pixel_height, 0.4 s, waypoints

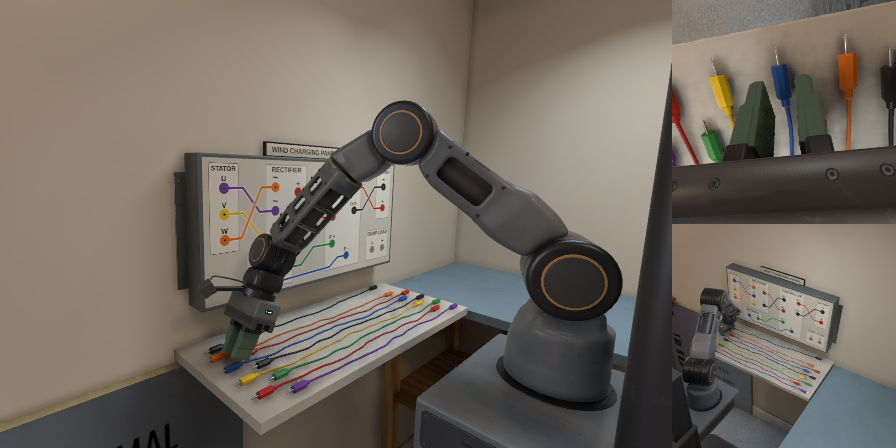R -176 340 656, -30 91 -29, -72 -1 70, 20. Base. Camera 378, 0 15 99, 100 -3 0

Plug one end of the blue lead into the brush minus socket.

R236359017500500500500
